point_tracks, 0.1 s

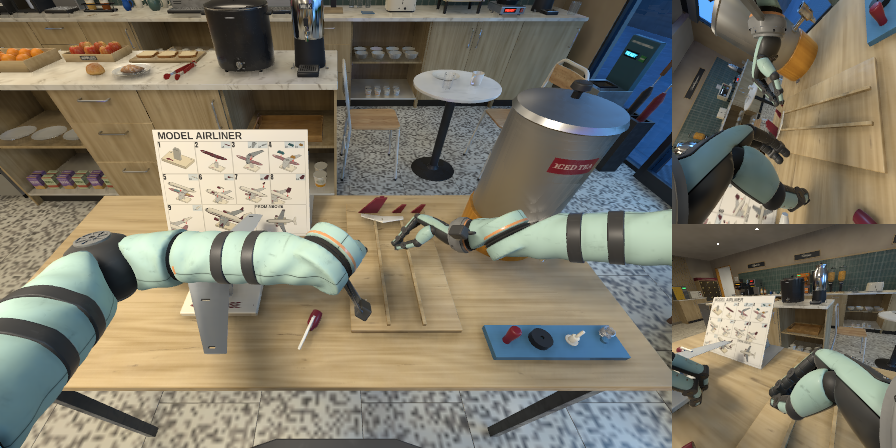R 130 41 598, -74 54 40, -14 -70 70, 0, tips 11 34 103, 19 40 105, 4 41 105. L 16 93 550, -21 56 80, -57 59 -57, 43, tips 13 -11 105, 18 -67 105, 3 -67 105. Base. Head 0 42. Camera 631, 0 -70 -71
0: (447.8, 210.4, 0.549)
1: (398.1, 246.1, 0.591)
2: (395.3, 239.0, 0.605)
3: (0.011, 0.034, 0.103)
4: (0.019, 0.040, 0.105)
5: (0.004, 0.041, 0.105)
10: (360.7, 238.6, 0.454)
11: (333.6, 282.6, 0.531)
12: (351.9, 260.0, 0.568)
13: (0.013, -0.011, 0.105)
14: (0.018, -0.067, 0.105)
15: (0.003, -0.067, 0.105)
base: (0.000, 0.000, 0.000)
head: (0.000, 0.733)

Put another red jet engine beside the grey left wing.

0: (447.7, 210.4, 0.549)
1: (398.0, 246.1, 0.591)
2: (395.2, 239.0, 0.605)
3: (0.013, 0.036, 0.102)
4: (0.019, 0.041, 0.105)
5: (0.004, 0.040, 0.104)
10: (351.2, 248.0, 0.456)
11: (325.3, 287.3, 0.538)
12: (347.9, 267.5, 0.570)
